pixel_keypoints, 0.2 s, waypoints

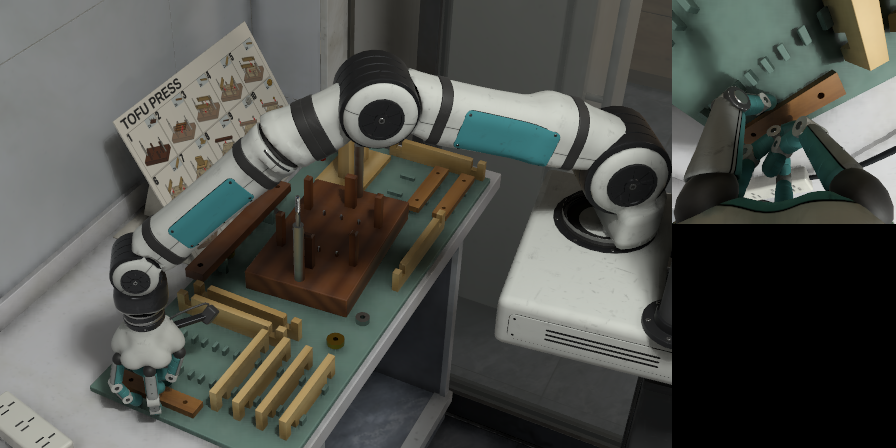R -275 254 1582, 0 79 61, -46 54 -71, 41, tips 0 -28 147, -20 7 93, 17 23 147, -17 23 147, 12 4 123. Base. Camera 1960, 0 -79 -61

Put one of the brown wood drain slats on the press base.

R311661500330729499310764502t500508500i500500500m499500499r506492499l501501499 B500500500
